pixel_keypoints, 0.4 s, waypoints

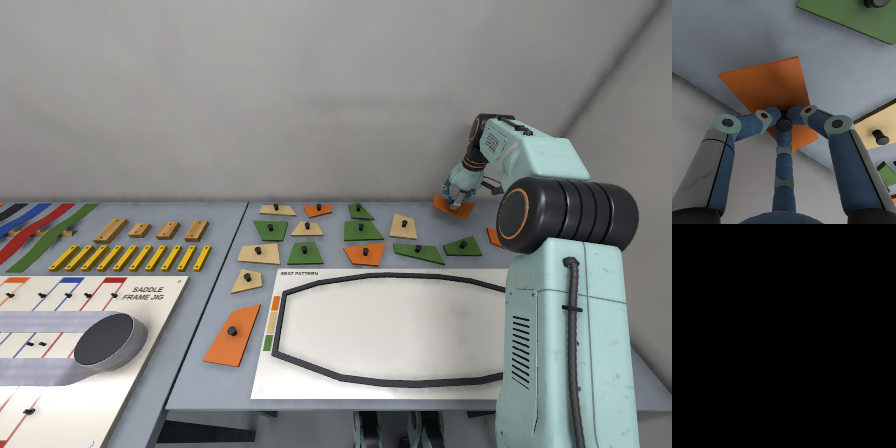R 389 -72 740, 6 62 79, -99 14 -4, 9, tips 0 -13 146, 11 6 146, -11 7 146. Base. Head 0 46. Camera 562, 0 -69 -72

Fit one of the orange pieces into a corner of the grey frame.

R643445416631492412625489426t500509496i488493493m512494493 B500500500
